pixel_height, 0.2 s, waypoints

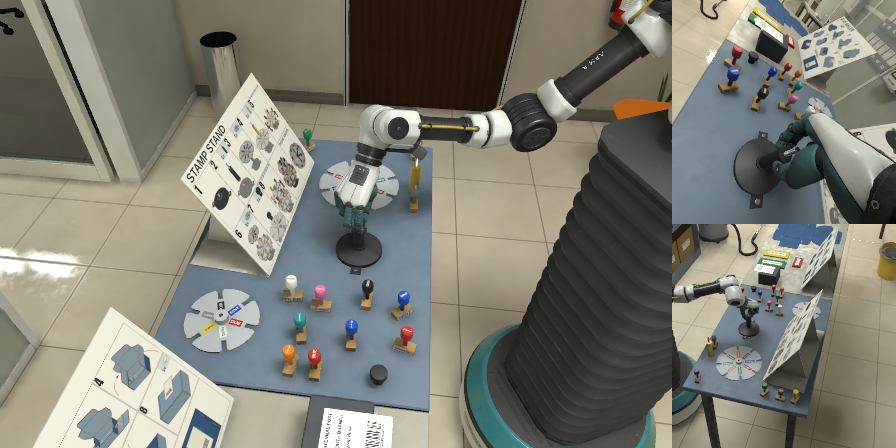R 44 795 797, 0 100 0, -50 0 -87, 19, tips 16 32 123, 24 65 125, 6 67 125, -10 40 65, -21 39 58. Base. Camera 888, -1 71 71, 100 1 0

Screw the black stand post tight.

R360221092500554500484t503527488i497484494m499483493r500500497l500500498 B500500500
